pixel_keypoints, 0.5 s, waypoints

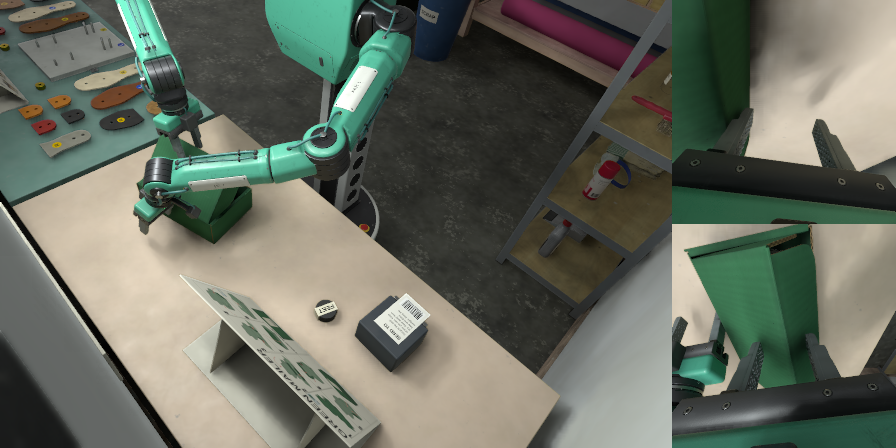R -377 -192 1160, 4 68 73, 51 -64 57, 50. L -467 -11 1168, -38 44 81, -50 64 -58, 70. Base. Camera 987, 11 -64 -76

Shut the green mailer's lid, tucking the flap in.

R354326542350399516366388522 L323458500306511498334475502 B500500500
